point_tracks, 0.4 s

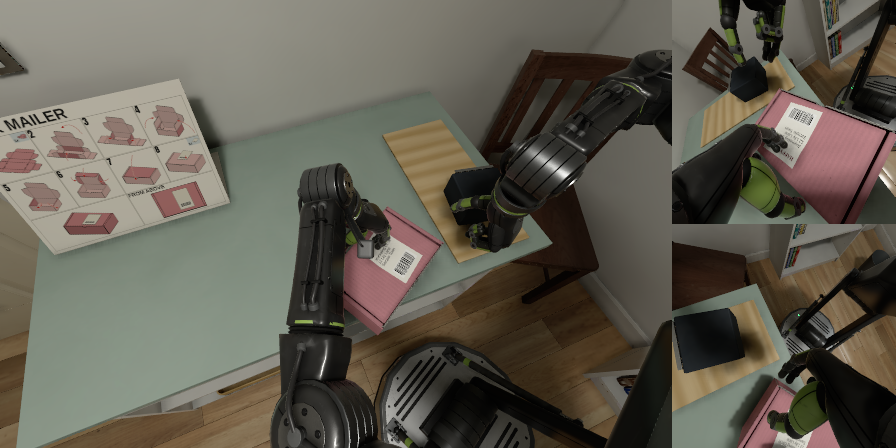R 250 -8 585, -41 -1 91, 64 71 30, 47, tips 14 16 124, 24 78 125, 6 78 125, -10 41 66, -21 39 58. L 49 49 631, -19 60 78, -88 25 -40, 74, tips 15 -3 124, 24 -90 125, 7 -92 125, -10 -40 66, -21 -39 60. Base. Camera 1471, 0 -49 -87
0: (526.6, 218.6, 0.475)
1: (456.0, 206.2, 0.575)
2: (473.7, 231.2, 0.594)
3: (0.014, 0.016, 0.124)
4: (0.024, 0.078, 0.125)
5: (0.006, 0.078, 0.125)
6: (-0.010, 0.041, 0.066)
7: (-0.021, 0.039, 0.058)
10: (375.2, 210.3, 0.537)
11: (338.8, 253.2, 0.612)
12: (377.1, 240.4, 0.649)
13: (0.015, -0.003, 0.124)
14: (0.024, -0.090, 0.125)
15: (0.007, -0.092, 0.125)
16: (-0.010, -0.040, 0.066)
17: (-0.021, -0.039, 0.060)
base: (0.000, 0.000, 0.000)

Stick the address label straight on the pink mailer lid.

0: (533.3, 213.7, 0.477)
1: (461.1, 201.3, 0.575)
2: (479.8, 228.0, 0.597)
3: (0.015, 0.014, 0.124)
4: (0.024, 0.080, 0.125)
5: (0.006, 0.081, 0.125)
6: (-0.010, 0.040, 0.066)
7: (-0.021, 0.039, 0.059)
10: (372.9, 214.0, 0.550)
11: (335.9, 256.7, 0.620)
12: (373.2, 244.5, 0.661)
14: (0.024, -0.091, 0.126)
15: (0.003, -0.092, 0.128)
16: (-0.010, -0.040, 0.067)
